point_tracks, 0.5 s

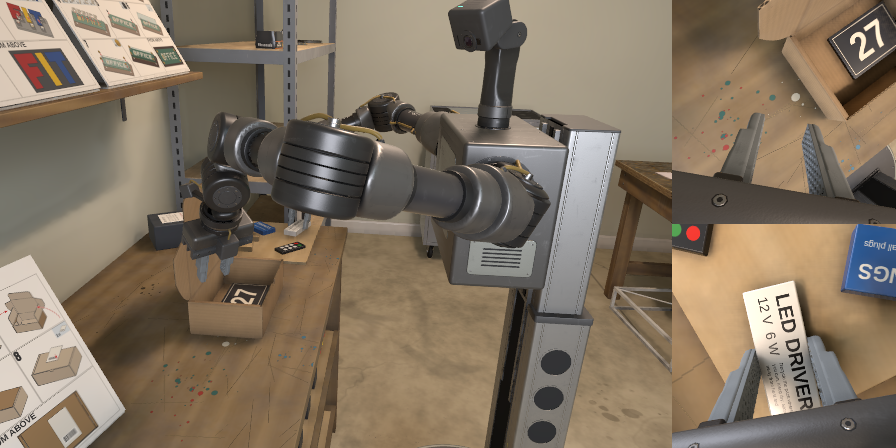R -121 1 1685, -16 99 3, -92 -16 36, 41. L -222 85 959, -24 72 65, 80 -24 55, 34. Base. Camera 1437, 3 -94 -35
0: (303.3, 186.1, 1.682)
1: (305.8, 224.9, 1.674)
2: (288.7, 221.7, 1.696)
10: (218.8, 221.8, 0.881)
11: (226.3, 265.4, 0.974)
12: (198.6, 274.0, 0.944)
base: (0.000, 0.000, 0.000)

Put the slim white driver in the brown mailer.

0: (301.2, 165.6, 1.591)
1: (298.4, 206.1, 1.584)
2: (285.6, 202.5, 1.613)
10: (218.9, 221.8, 0.881)
11: (226.3, 265.4, 0.974)
12: (198.6, 274.0, 0.944)
